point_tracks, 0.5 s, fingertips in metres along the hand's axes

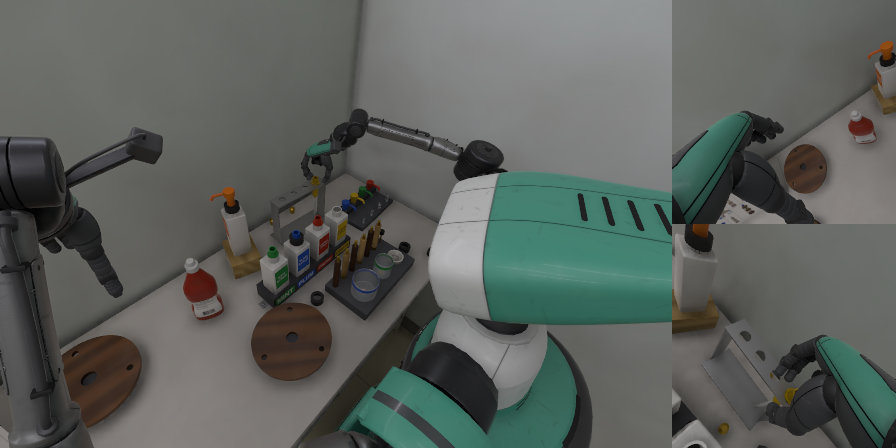R -59 -146 959, -7 73 68, -92 -31 23, 34, tips 15 22 124, 24 71 125, 6 71 125, -10 40 66, -22 38 59. L -309 47 396, -6 72 69, 74 50 -45, 96, tips 15 12 123, 21 -106 124, 4 -106 125, -13 -107 122, -28 -104 102. Base. Camera 800, 7 -72 -69
0: (317.3, 140.9, 0.877)
1: (323.9, 178.5, 0.952)
2: (308.2, 173.7, 0.965)
3 thumb: (0.015, 0.022, 0.124)
4 index: (0.024, 0.071, 0.125)
5 middle: (0.006, 0.071, 0.125)
6 ring: (-0.010, 0.040, 0.066)
7 little: (-0.022, 0.038, 0.059)
10: (36.9, 184.2, 0.313)
11: (112.6, 286.2, 0.370)
12: (77.1, 236.2, 0.423)
13 thumb: (0.015, 0.012, 0.123)
14 index: (0.021, -0.106, 0.124)
15 middle: (0.004, -0.106, 0.125)
16 ring: (-0.013, -0.107, 0.122)
17 little: (-0.028, -0.104, 0.102)
base: (0.000, 0.000, 0.000)

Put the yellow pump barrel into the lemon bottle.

0: (315.7, 136.2, 0.935)
1: (322.0, 172.2, 1.010)
2: (307.8, 167.1, 1.025)
7 little: (-0.021, 0.038, 0.059)
10: (36.7, 184.4, 0.313)
11: (112.5, 286.3, 0.371)
12: (77.1, 236.3, 0.423)
